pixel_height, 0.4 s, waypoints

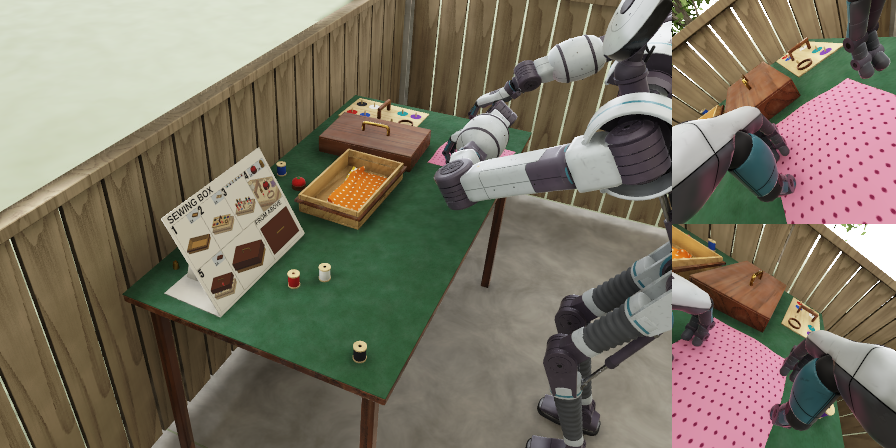R 566 1082 2145, -1 100 -3, -85 1 53, 52, tips 21 22 153, 30 94 155, 5 94 155. L 458 1136 1975, 0 100 0, 85 0 -52, 34, tips 21 -31 153, 30 -85 155, 6 -85 154. Base. Camera 1158, 0 58 81, 100 -1 0

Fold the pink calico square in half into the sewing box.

R484127076t501500501i500500500m500500500 L461163016500500500499t500500500i500500500m500500500 B500500500
